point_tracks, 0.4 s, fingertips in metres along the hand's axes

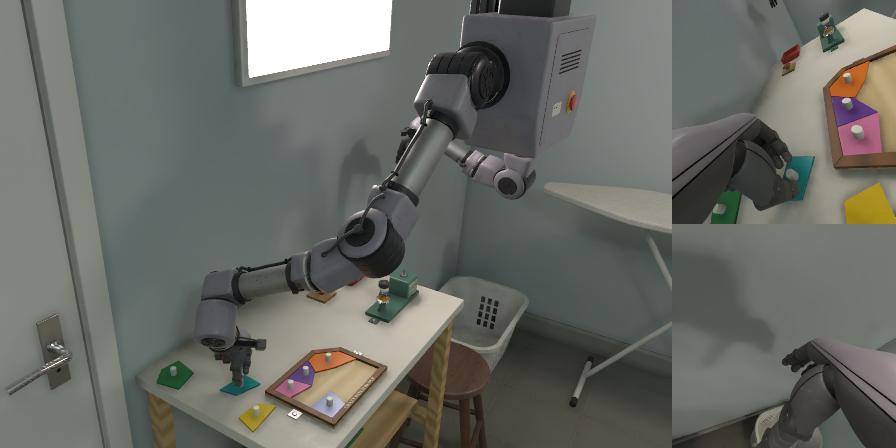R 233 -189 1897, -8 90 43, -24 -44 87, 96, tips 15 -12 123, 26 105 124, 5 106 125, -16 106 122, -40 102 103. L -201 316 1211, -2 91 41, -5 41 -91, 24, tips 15 -27 124, 22 -66 126, 5 -66 125, -11 -40 66, -27 -38 59. Base. Camera 1671, 2 -91 -41
0: (410.5, 130.3, 1.845)
1: (412.0, 171.9, 1.847)
2: (399.7, 159.6, 1.947)
3 thumb: (0.015, -0.012, 0.123)
4 index: (0.026, 0.105, 0.124)
5 middle: (0.005, 0.106, 0.125)
6 ring: (-0.016, 0.106, 0.122)
7 little: (-0.040, 0.102, 0.103)
10: (236.6, 325.5, 1.162)
11: (237.4, 380.2, 1.191)
12: (241.6, 366.7, 1.231)
13 thumb: (0.015, -0.027, 0.124)
14 index: (0.022, -0.066, 0.126)
15 middle: (0.005, -0.066, 0.125)
16 ring: (-0.011, -0.040, 0.066)
17 little: (-0.027, -0.038, 0.059)
base: (0.000, 0.000, 0.000)

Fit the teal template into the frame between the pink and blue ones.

0: (410.4, 130.3, 1.845)
1: (411.9, 171.9, 1.847)
2: (399.7, 159.6, 1.947)
10: (237.3, 331.8, 1.169)
11: (238.4, 384.6, 1.202)
12: (241.8, 373.8, 1.234)
13 thumb: (0.015, -0.031, 0.124)
14 index: (0.022, -0.062, 0.125)
15 middle: (0.005, -0.064, 0.125)
16 ring: (-0.012, -0.040, 0.066)
